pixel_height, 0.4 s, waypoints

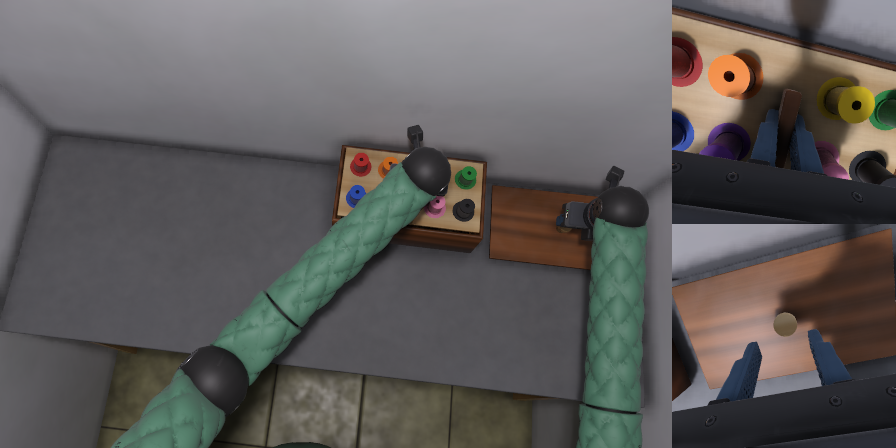R 513 1187 379, 2 98 21, 99 0 -12, 51. L 166 1145 445, 3 97 26, 99 0 -13, 14. Camera 1288, 1 95 30, 100 -1 0

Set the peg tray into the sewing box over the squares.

R574222101 L411187133500500500486
